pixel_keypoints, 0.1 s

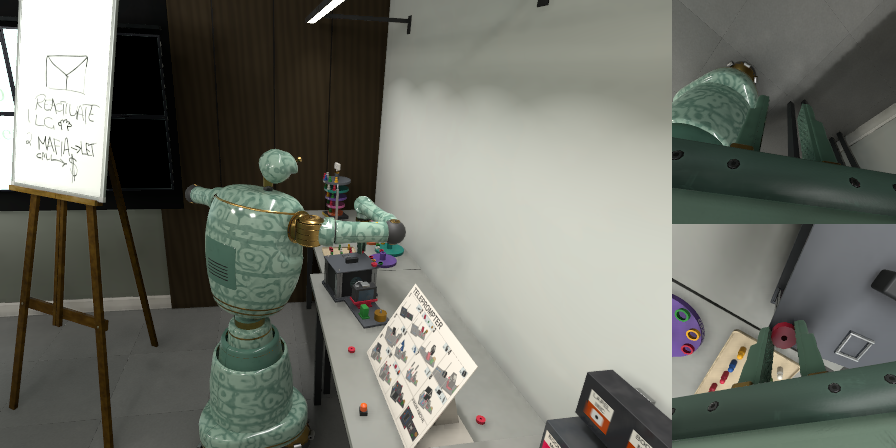R 116 117 1906, -4 94 35, -54 27 -80, 23. L -410 111 2156, -5 94 34, 77 -18 62, 32. Base. Camera 919, 4 -94 -35

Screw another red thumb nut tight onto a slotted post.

R526500500527536495521538506 L419498500424529500415533500 B500500500
